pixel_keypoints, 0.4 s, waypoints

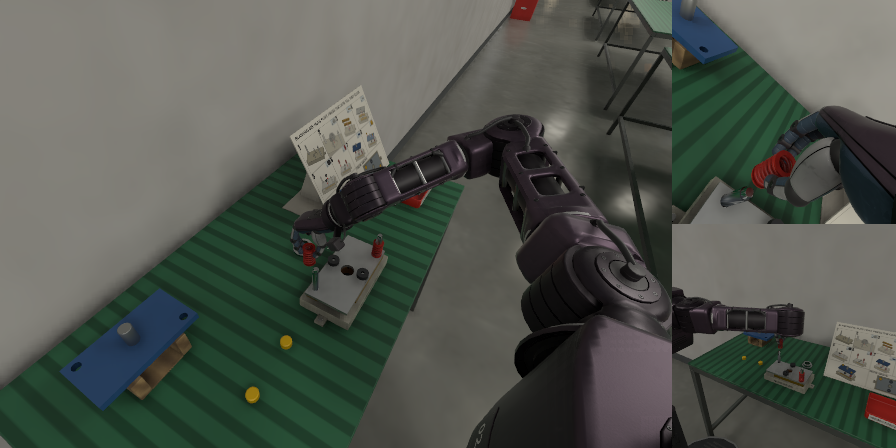R -56 56 684, -6 72 69, -87 -38 31, 19, tips 13 24 104, 20 55 104, 5 56 105, -8 34 48, -18 35 43. Base. Camera 1493, 5 -72 -69

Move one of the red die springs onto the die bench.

R440487586447549580438543572t501512496i499496499m500494498r499501499l500501500 B500500500
